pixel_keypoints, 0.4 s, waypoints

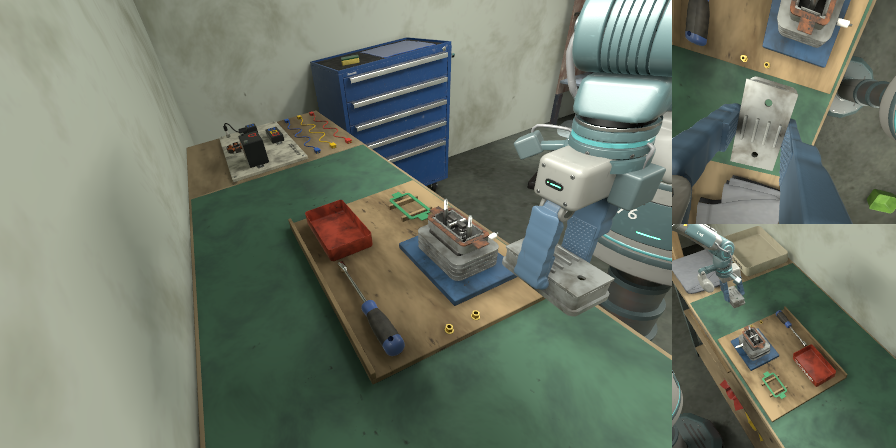R 283 41 404, 17 80 58, 91 -35 21, 51. Base. Camera 1317, -16 -80 -57

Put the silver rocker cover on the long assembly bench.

R765541571719661561755632553 B500500500
